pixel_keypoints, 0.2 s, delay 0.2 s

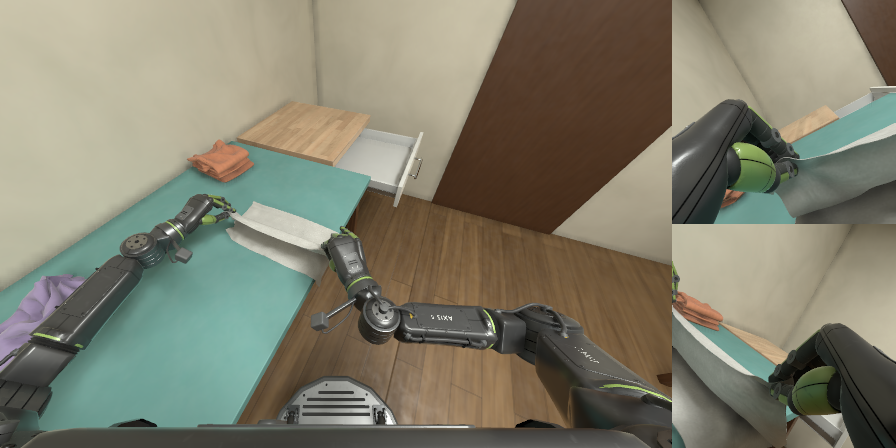R -21 62 568, -34 -6 94, -16 -98 -12, 0, tips 16 43 124, 23 52 126, 3 49 126, -12 47 122, -28 90 109. L -314 -39 664, 42 -1 91, -24 96 13, 0, tips 14 -40 125, 22 -49 125, 4 -48 126, -12 -47 122, -28 -49 110. Base. Head 0 48. Camera 1361, 0 -67 -74

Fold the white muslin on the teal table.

R504575531488564526487549525t501517493i498487495m502495497r500500500l500500500 L354499529392506525394492523t502480492i498512495m501506497r500500500l500499500 B500500500
